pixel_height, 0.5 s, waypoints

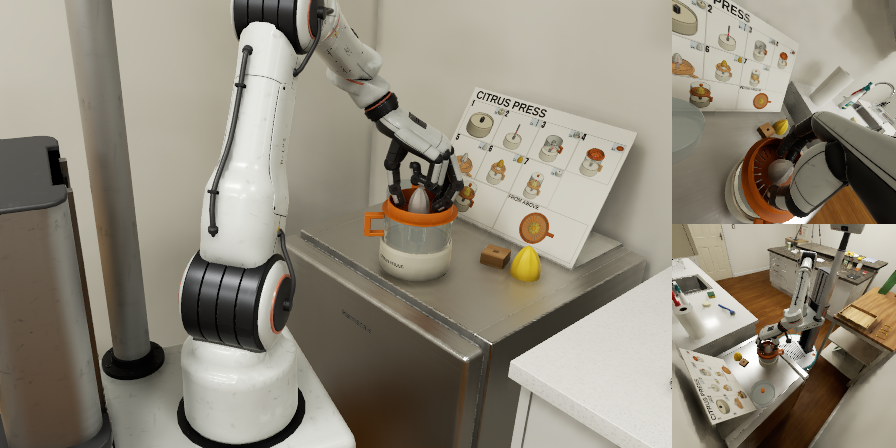R 176 558 1258, 0 100 -1, 99 0 -15, 51, tips 21 30 176, 34 102 178, 9 102 177, -14 57 88, -31 56 81. Base. Camera 706, 1 44 90, 100 -2 0

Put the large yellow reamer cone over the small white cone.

R431171208500492500499t500500500i500500500m500501500r499500505l501500504 B500500500
